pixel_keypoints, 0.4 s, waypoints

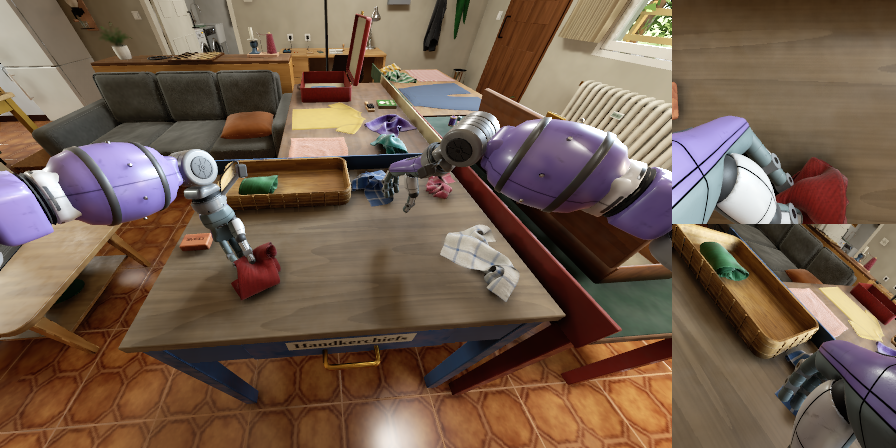R 155 -61 567, 0 71 71, -50 -62 61, 52, tips 15 13 124, 21 80 125, 4 81 125, -13 81 121. L -198 81 519, 54 84 -5, 36 -29 -89, 5, tips 15 -32 125, 21 -51 126, 4 -53 125, -12 -48 122. Base. Head -5 45. Camera 1266, 0 -71 -71

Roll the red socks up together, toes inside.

R571398500570476496550450504t500500500i500500500r500500501 L387483498413542437413552552t500537499i501458500m500456501r500455501 E500501
